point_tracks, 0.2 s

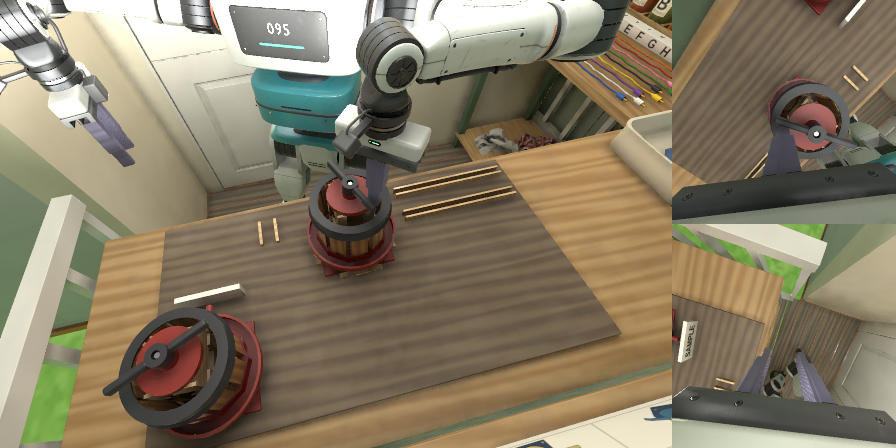R -464 -159 660, 5 54 84, -38 -77 51, 46. L 73 -51 555, 5 53 85, -88 -38 29, 0. Base. Camera 664, -5 -54 -84
0: (83.4, 103.3, 0.559)
1: (125.2, 160.7, 0.643)
2: (124.5, 141.3, 0.677)
10: (378.9, 147.6, 0.453)
11: (369.2, 193.8, 0.558)
12: (379.1, 197.6, 0.552)
base: (0.000, 0.000, 0.000)

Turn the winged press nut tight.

0: (83.4, 103.2, 0.560)
1: (125.2, 160.6, 0.644)
2: (124.6, 141.2, 0.678)
10: (370.7, 155.2, 0.446)
11: (362.3, 201.3, 0.549)
12: (372.6, 204.8, 0.544)
